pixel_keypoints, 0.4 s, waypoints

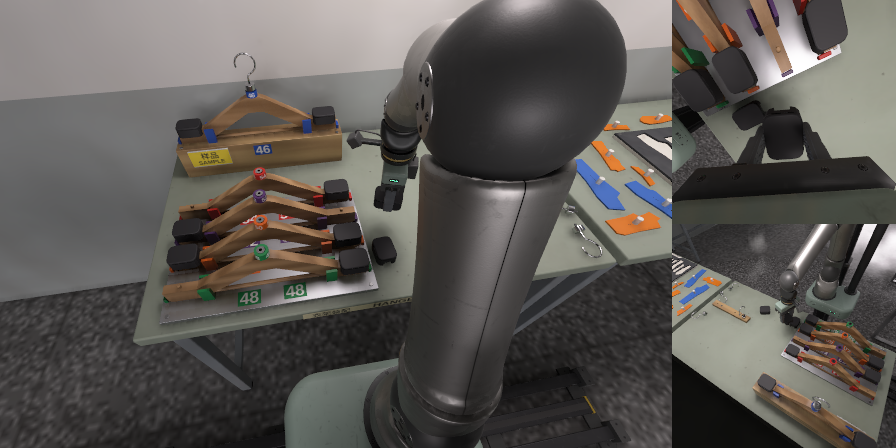R 121 -61 688, 1 61 79, 17 -78 60, 47. Base. Camera 626, 0 -62 -79

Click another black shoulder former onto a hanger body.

R513405552513475550509449539 B500500500
